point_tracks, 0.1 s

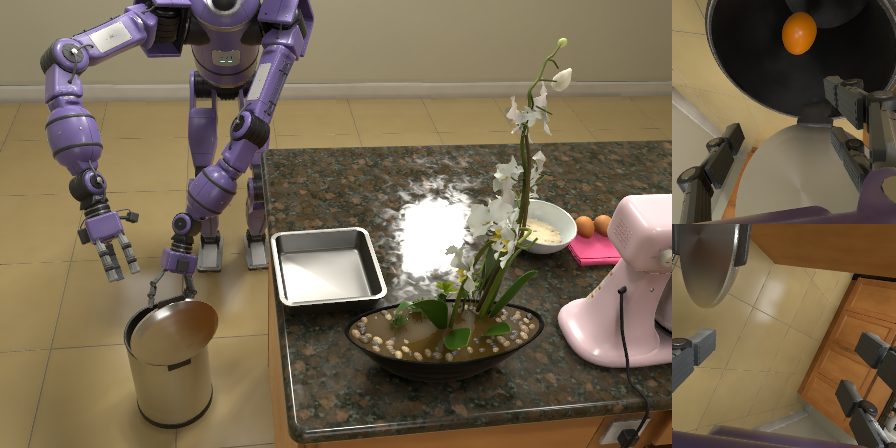R -533 137 1621, 35 94 1, 38 -13 -92, 128. L -503 243 1942, -23 97 1, 85 20 48, 91. Camera 1916, 7 -76 -65
0: (104.9, 232.9, 1.619)
1: (119.7, 279.3, 1.688)
2: (124.3, 276.2, 1.553)
10: (176.4, 265.1, 1.941)
11: (185.1, 306.5, 1.969)
12: (148.9, 301.4, 1.916)

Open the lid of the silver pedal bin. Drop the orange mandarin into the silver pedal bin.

0: (105.0, 232.9, 1.619)
1: (119.7, 279.3, 1.688)
2: (124.4, 276.3, 1.553)
10: (176.4, 265.0, 1.942)
11: (190.1, 307.2, 1.977)
12: (143.6, 300.7, 1.908)
